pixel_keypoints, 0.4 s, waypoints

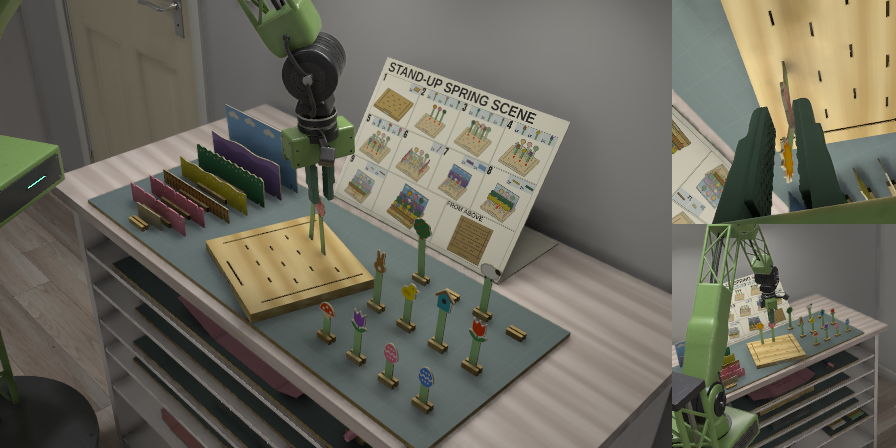R -25 -39 1316, 3 84 55, -90 26 -35, 16. Base. Camera 806, 1 -85 -53

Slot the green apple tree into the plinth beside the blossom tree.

R518346473531438477505450470 B500500500
